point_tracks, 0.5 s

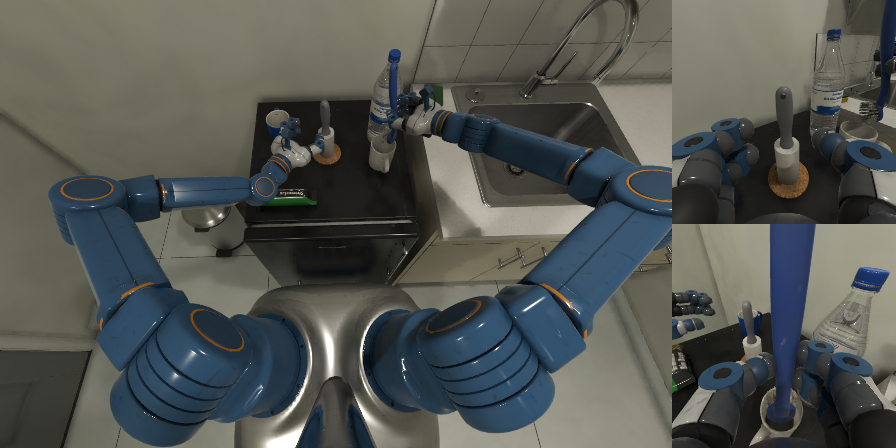R 161 -298 747, -71 -45 55, 66 -69 29, 13, tips 0 -18 115, 15 19 117, -15 17 117. L -81 -248 777, 47 -76 44, 88 43 -20, 52, tips 0 38 116, 15 -37 117, -15 -37 118. Camera 802, 0 -41 -91
0: (437.2, 121.5, 0.681)
1: (392.4, 113.7, 0.742)
2: (399.9, 106.5, 0.751)
3: (0.000, -0.018, 0.115)
4: (0.015, 0.019, 0.117)
5: (-0.015, 0.017, 0.117)
10: (281.1, 162.1, 0.724)
11: (316.7, 137.8, 0.770)
12: (294.2, 128.1, 0.784)
13: (0.000, 0.038, 0.116)
14: (0.015, -0.037, 0.117)
15: (-0.015, -0.037, 0.118)

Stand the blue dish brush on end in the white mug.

0: (436.1, 122.6, 0.690)
1: (393.8, 110.4, 0.748)
2: (398.5, 106.4, 0.754)
3: (0.000, -0.006, 0.107)
4: (0.015, 0.007, 0.111)
5: (-0.015, 0.007, 0.111)
10: (281.1, 162.1, 0.723)
11: (316.8, 137.8, 0.769)
12: (294.1, 128.1, 0.784)
14: (0.015, -0.037, 0.118)
15: (-0.015, -0.038, 0.117)
